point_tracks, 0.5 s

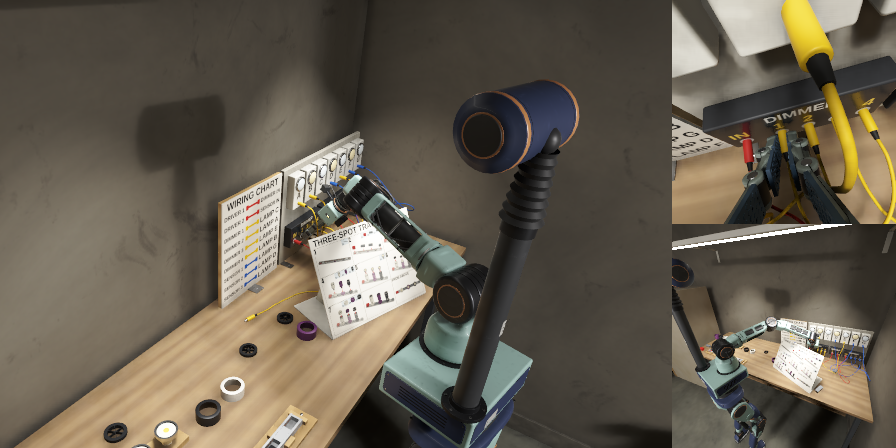R -97 33 1858, -61 51 61, 48 -37 79, 10. Base. Camera 1036, 10 -87 -48
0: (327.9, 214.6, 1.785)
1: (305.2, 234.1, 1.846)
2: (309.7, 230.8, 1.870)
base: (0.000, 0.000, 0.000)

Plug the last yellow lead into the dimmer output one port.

0: (328.0, 215.1, 1.784)
1: (303.8, 234.9, 1.839)
2: (310.6, 230.0, 1.875)
